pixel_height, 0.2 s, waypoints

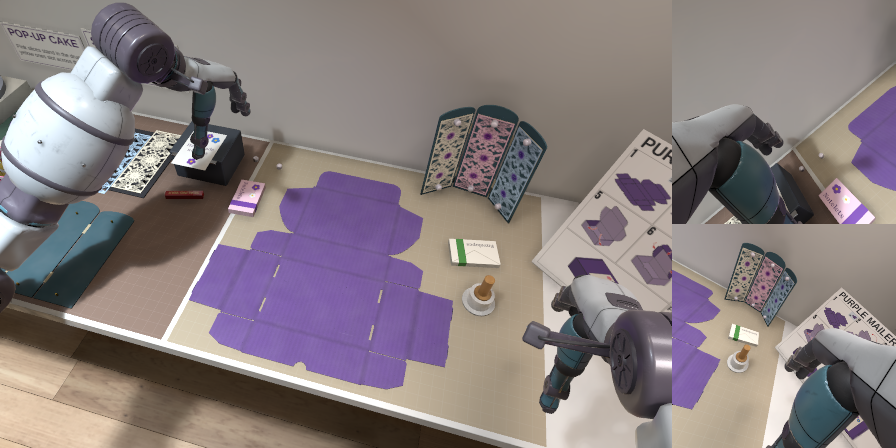R 304 552 253, 0 100 0, 43 0 90, 119, tips 21 -14 152, 30 130 154, 6 130 155. L -202 567 696, 0 100 0, -43 0 -90, 119, tips 21 13 152, 30 -130 154, 6 -130 154. Base. Camera 745, 2 77 63, 100 -3 0

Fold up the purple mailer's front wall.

R559348193500500500500i500500500 L220126179500500500500 B472438559
